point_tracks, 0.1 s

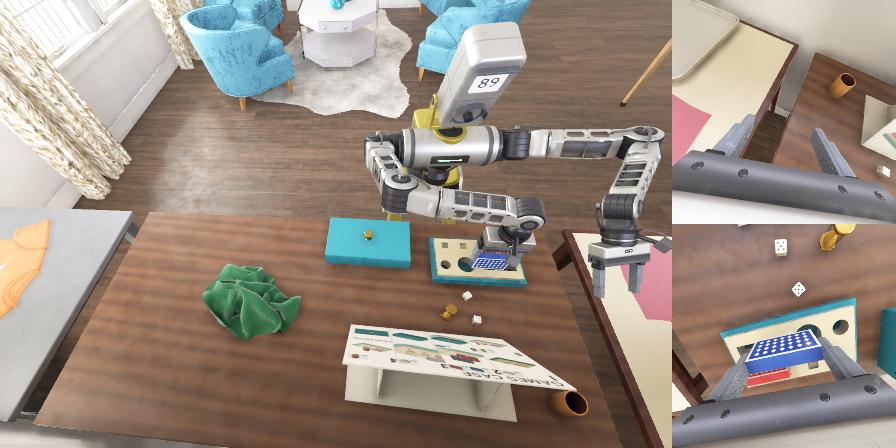R 442 96 843, 5 57 82, -99 -6 10, 91. L 692 163 737, 12 98 17, -99 12 -3, 78. Base. Camera 1674, -6 -57 -82
0: (510.0, 234.0, 0.745)
1: (512.4, 258.4, 0.837)
2: (471.4, 255.5, 0.849)
10: (617.9, 242.0, 0.716)
11: (596.3, 291.7, 0.736)
12: (634.9, 286.4, 0.738)
base: (0.000, 0.000, 0.000)

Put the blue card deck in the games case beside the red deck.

0: (526.3, 229.5, 0.749)
1: (526.1, 254.1, 0.842)
2: (486.6, 251.9, 0.853)
10: (617.8, 241.9, 0.717)
11: (596.2, 291.5, 0.736)
12: (634.8, 286.4, 0.739)
